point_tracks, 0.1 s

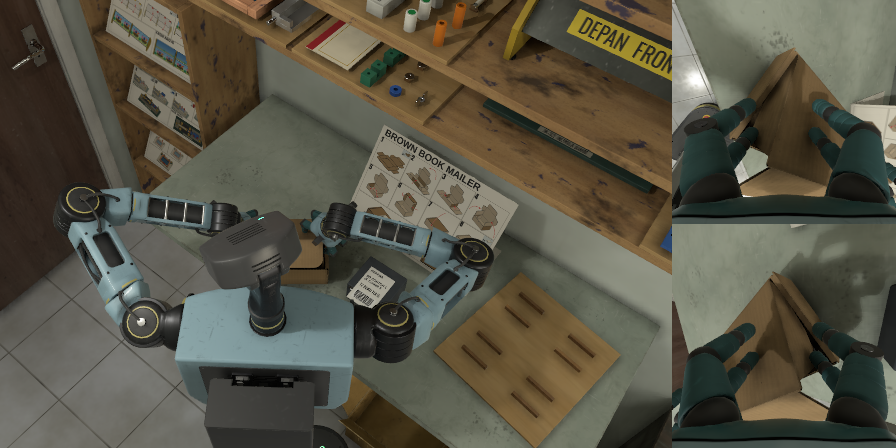R -40 30 1692, -23 17 96, 70 71 4, 58, tips 18 -37 131, 19 37 131, -19 38 131, -19 -38 131. L -227 29 1683, 14 18 97, 71 -70 2, 58, tips 18 37 131, 19 -37 131, -19 -38 131, -19 37 132. Base. Camera 1541, 4 -58 -82
0: (329.7, 226.9, 1.577)
1: (309.0, 223.8, 1.691)
2: (330.1, 245.1, 1.694)
3: (0.018, -0.037, 0.131)
4: (0.019, 0.037, 0.131)
5: (-0.019, 0.038, 0.131)
6: (-0.019, -0.038, 0.131)
10: (234.4, 226.3, 1.566)
11: (258.5, 223.8, 1.684)
12: (237.2, 244.7, 1.682)
13: (0.018, 0.037, 0.131)
14: (0.019, -0.037, 0.131)
15: (-0.019, -0.038, 0.131)
16: (-0.019, 0.037, 0.132)
base: (0.000, 0.000, 0.000)

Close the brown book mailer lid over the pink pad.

0: (329.5, 226.6, 1.578)
1: (308.9, 223.8, 1.691)
2: (330.0, 245.1, 1.694)
3: (0.018, -0.038, 0.131)
5: (-0.019, 0.034, 0.131)
6: (-0.019, -0.035, 0.132)
10: (234.6, 226.2, 1.567)
11: (258.6, 223.9, 1.685)
12: (237.2, 244.9, 1.682)
15: (-0.019, -0.034, 0.131)
16: (-0.019, 0.036, 0.132)
